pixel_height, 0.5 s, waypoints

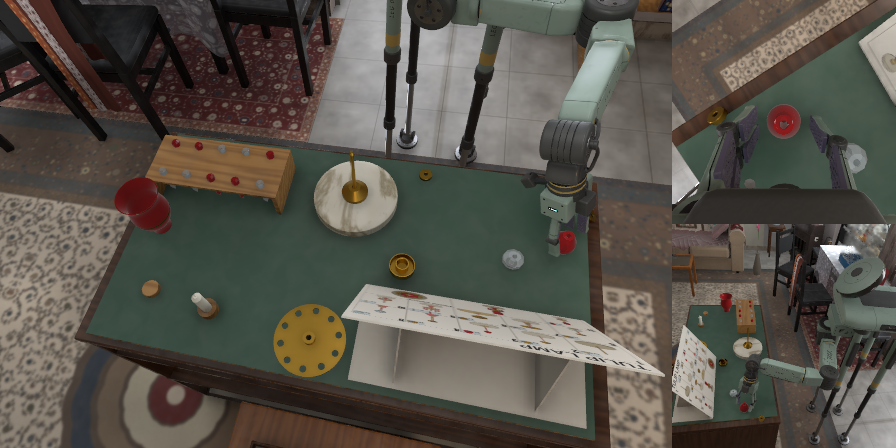R 384 865 421, 25 94 -24, -70 0 -71, 66. Base. Camera 920, -8 88 48, 100 9 0

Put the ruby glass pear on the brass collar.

R562238040500500500500
